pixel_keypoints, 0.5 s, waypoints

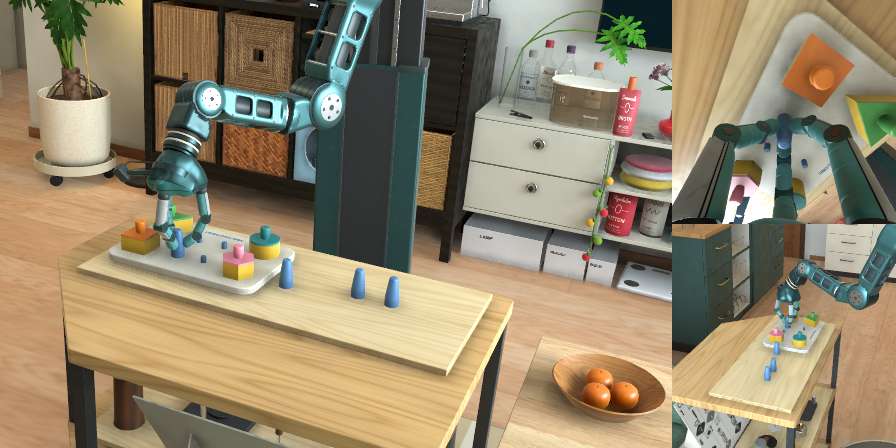R -274 26 1449, -6 92 38, 39 -33 86, 13, tips 0 -14 151, 13 8 151, -13 7 151. Base. Camera 647, 7 -92 -38

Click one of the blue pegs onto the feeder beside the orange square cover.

R341421499335526495349511504t500528481i464479468m536479468 B500500500
